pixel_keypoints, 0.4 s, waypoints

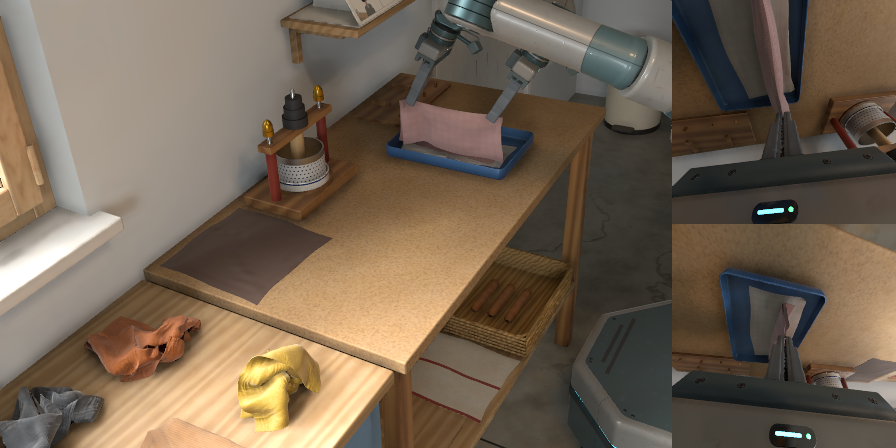R 367 -253 1955, -43 69 59, -42 42 -80, 2. L 184 -301 2026, -34 74 57, -43 42 -80, 2. Base. Camera 990, -7 -84 -54

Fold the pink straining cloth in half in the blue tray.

R687278513658338508657340511 L599252514577317512579315509 B500500500
